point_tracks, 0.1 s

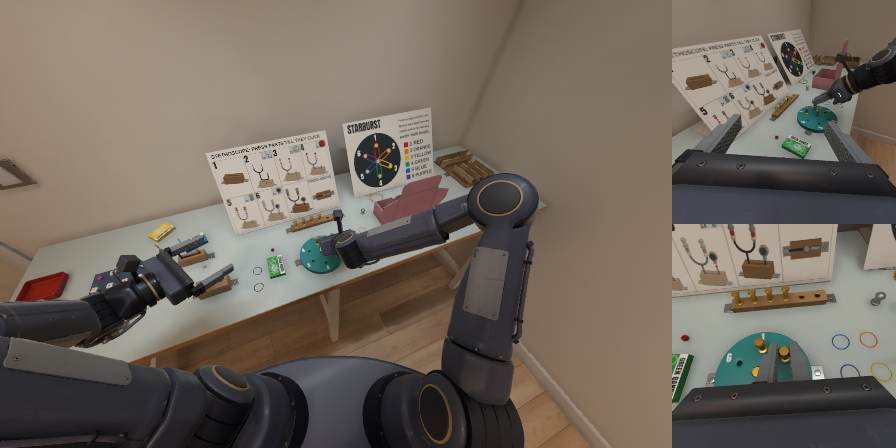R -22 47 776, -28 -9 95, 93 -28 25, 14. L -302 75 560, 59 -42 69, 77 55 -32, 110. Base. Camera 673, 0 -66 -75
0: (339.1, 242.7, 0.661)
1: (323.8, 238.1, 0.772)
2: (333.1, 235.2, 0.780)
10: (156.8, 283.2, 0.477)
11: (228.4, 269.8, 0.539)
12: (196.5, 238.5, 0.581)
base: (0.000, 0.000, 0.000)

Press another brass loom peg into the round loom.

0: (338.9, 243.7, 0.666)
1: (325.6, 238.4, 0.778)
2: (331.1, 236.7, 0.783)
10: (156.8, 283.3, 0.477)
11: (228.3, 269.8, 0.539)
12: (196.4, 238.5, 0.581)
